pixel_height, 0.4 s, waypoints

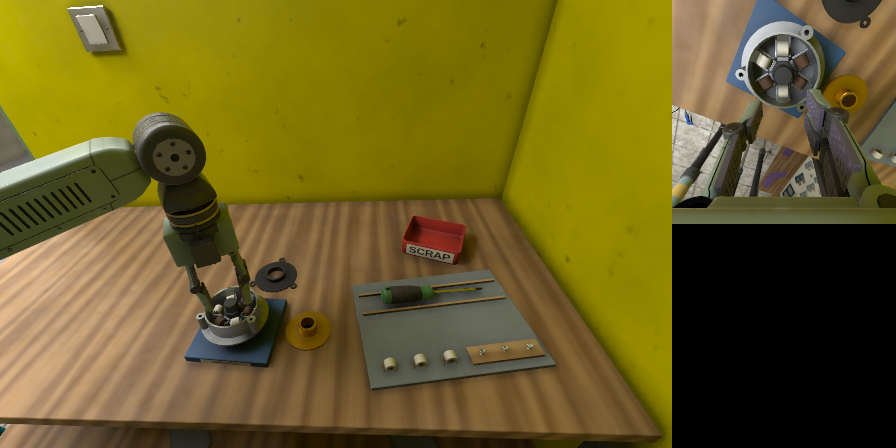R -200 380 352, 0 100 0, 92 0 39, 46. Base. Camera 511, -3 58 81, 100 6 0

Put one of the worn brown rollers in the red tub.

R226290130500507500472 B500500500
